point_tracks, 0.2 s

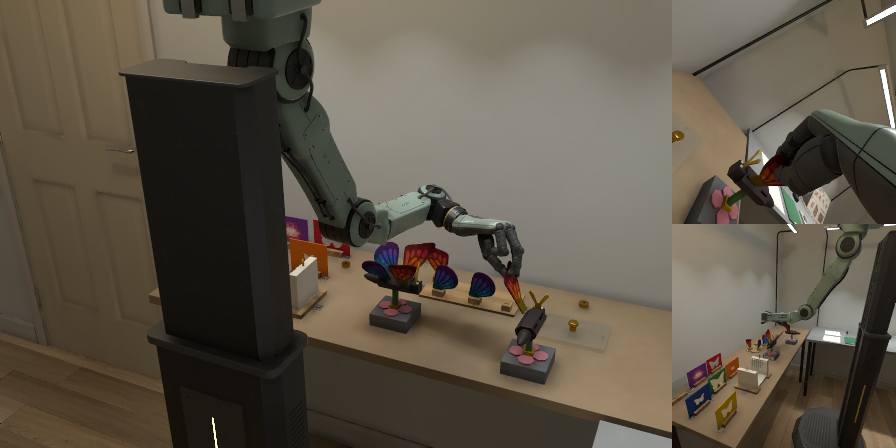R 395 108 1665, 31 91 -27, 69 -41 -59, 0, tips 19 47 148, 30 62 150, 8 63 149, -14 51 67. Base. Camera 1015, -4 -91 -42
0: (489.7, 222.2, 1.698)
1: (505.2, 272.0, 1.671)
2: (512.6, 268.7, 1.660)
3: (0.019, 0.047, 0.148)
4: (0.030, 0.062, 0.150)
5: (0.008, 0.063, 0.149)
6: (-0.014, 0.051, 0.067)
base: (0.000, 0.000, 0.000)

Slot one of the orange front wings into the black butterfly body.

0: (490.2, 223.2, 1.698)
1: (505.7, 273.0, 1.671)
2: (513.1, 269.8, 1.660)
3: (0.023, 0.071, 0.138)
4: (0.027, 0.048, 0.144)
5: (0.006, 0.053, 0.143)
